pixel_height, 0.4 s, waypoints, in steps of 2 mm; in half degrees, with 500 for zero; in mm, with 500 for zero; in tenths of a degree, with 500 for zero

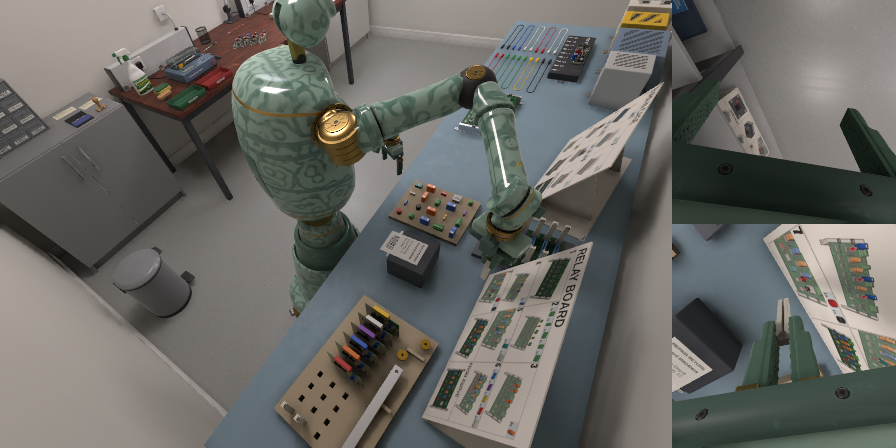R 258 711 430, -1 100 0, 59 0 -80, 11. L 96 991 1122, 0 100 0, -43 0 90, 110. Base. Camera 1697, -12 77 63, 99 15 0

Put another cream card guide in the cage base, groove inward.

R518238481500467499495 L391163353 B500500500
